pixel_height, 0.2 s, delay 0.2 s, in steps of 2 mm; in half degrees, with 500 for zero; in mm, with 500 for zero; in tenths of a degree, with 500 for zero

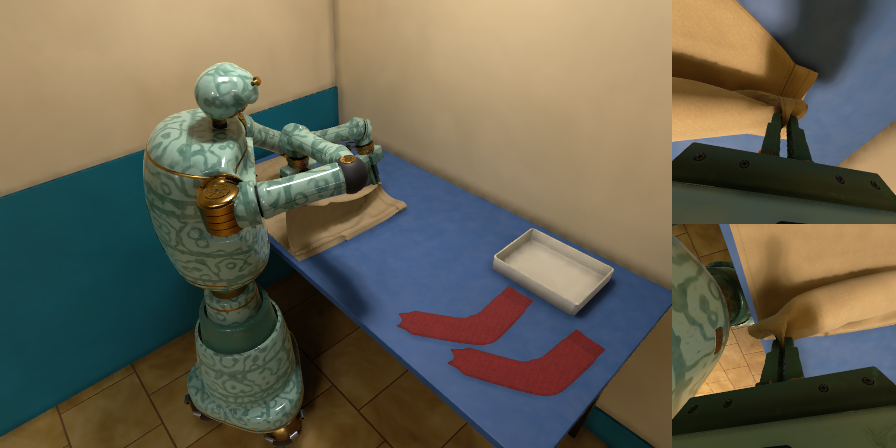R -139 791 1187, -1 100 0, 77 1 64, 5. L 116 892 1438, 27 95 -13, 75 -13 65, 10. Base. Camera 1778, -2 61 80, 100 4 0

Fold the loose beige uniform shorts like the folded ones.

R306201494499505500495 L382184444500505499496 B490517519
